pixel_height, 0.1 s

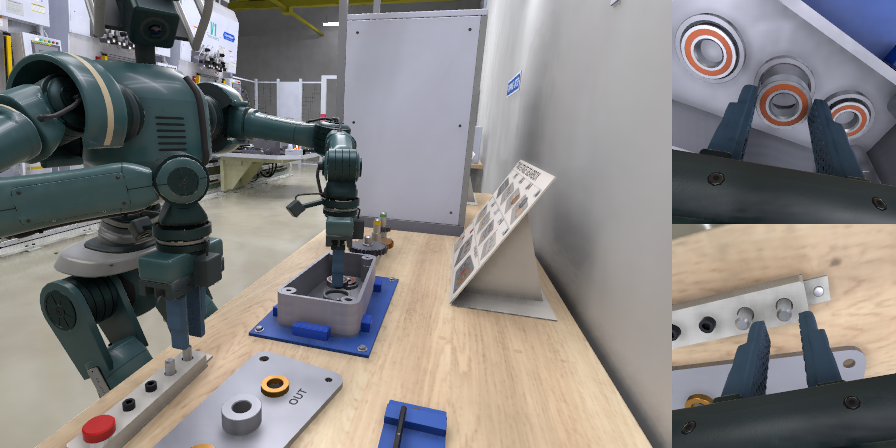R -188 277 489, 0 100 0, 29 0 96, 24. L 13 280 729, 0 100 0, 2 0 100, 41. Base. Camera 338, 1 24 97, 100 -3 0

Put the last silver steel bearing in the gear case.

R188332061 L337278050500501500490 B500500500
